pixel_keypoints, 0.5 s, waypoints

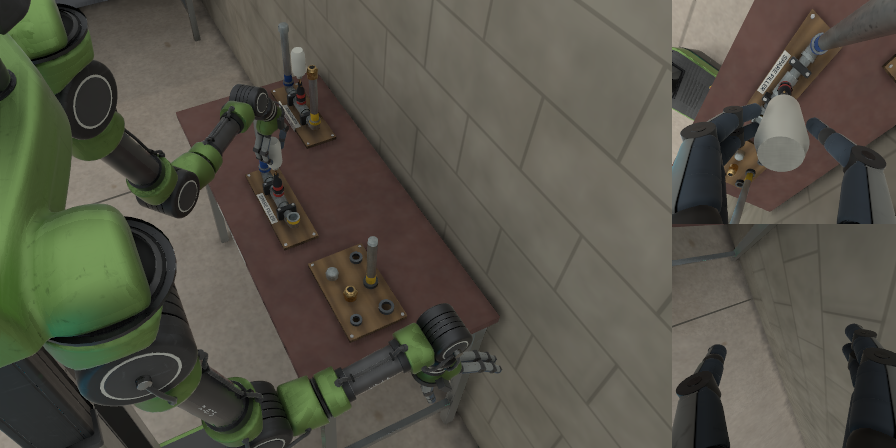R 250 313 1187, 55 41 72, 79 -54 -29, 126, tips 0 -75 146, 12 74 147, -12 74 147. L -174 -202 1661, 1 65 76, 53 -65 55, 49, tips 0 34 145, 12 -33 146, -12 -33 147. Base. Camera 2129, -1 -63 -78

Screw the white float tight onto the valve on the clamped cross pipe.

R598711500593757500655706500i500500500m500500500 L433340500443382498431400502t500494500i500508500m500508500 B500500500
